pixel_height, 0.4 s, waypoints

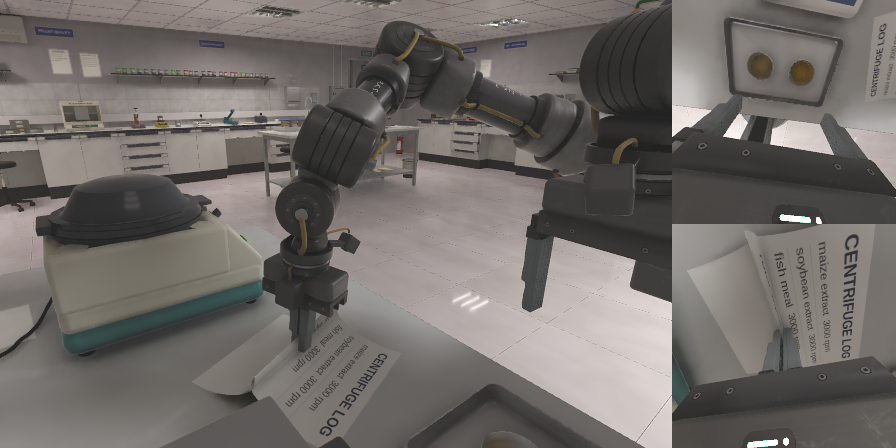R -52 330 482, -8 100 5, 85 10 -51, 2. L 224 184 287, 0 100 0, -52 0 85, 110. Camera 377, 0 30 95, 100 1 0

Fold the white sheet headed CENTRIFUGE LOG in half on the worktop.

R292319084511476523502 L599326192
